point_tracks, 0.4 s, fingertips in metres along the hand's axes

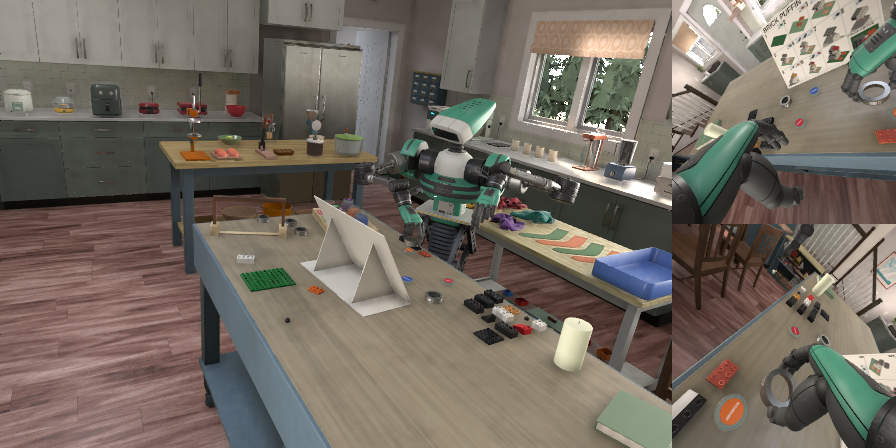R 303 62 1905, -9 93 35, 54 34 -77, 51, tips 15 14 124, 24 80 126, 6 80 125, -10 41 57, -22 41 51. L 547 -7 1825, -8 93 35, 54 -25 80, 65, tips 15 -7 124, 24 -86 126, 6 -87 125, -10 -41 66, -21 -39 60. Base. Camera 770, 8 -94 -34
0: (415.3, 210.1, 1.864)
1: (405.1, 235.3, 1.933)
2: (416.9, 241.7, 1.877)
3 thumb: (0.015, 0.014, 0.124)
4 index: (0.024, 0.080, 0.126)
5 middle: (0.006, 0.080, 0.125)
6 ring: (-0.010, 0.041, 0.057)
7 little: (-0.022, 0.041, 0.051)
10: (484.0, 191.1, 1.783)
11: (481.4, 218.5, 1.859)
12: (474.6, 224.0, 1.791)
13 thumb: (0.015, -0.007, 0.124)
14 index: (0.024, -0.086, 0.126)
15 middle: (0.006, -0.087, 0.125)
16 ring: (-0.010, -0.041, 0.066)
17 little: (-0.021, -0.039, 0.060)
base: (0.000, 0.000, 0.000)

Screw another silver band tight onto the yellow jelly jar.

0: (396.9, 190.8, 1.894)
1: (387.5, 217.0, 1.953)
2: (398.9, 221.0, 1.920)
3 thumb: (0.016, 0.040, 0.119)
4 index: (0.023, 0.067, 0.124)
5 middle: (0.006, 0.067, 0.122)
6 ring: (-0.011, 0.042, 0.056)
7 little: (-0.021, 0.041, 0.051)
10: (484.0, 191.1, 1.783)
11: (481.4, 218.4, 1.859)
12: (474.6, 224.0, 1.791)
13 thumb: (0.015, -0.006, 0.124)
17 little: (-0.021, -0.039, 0.059)
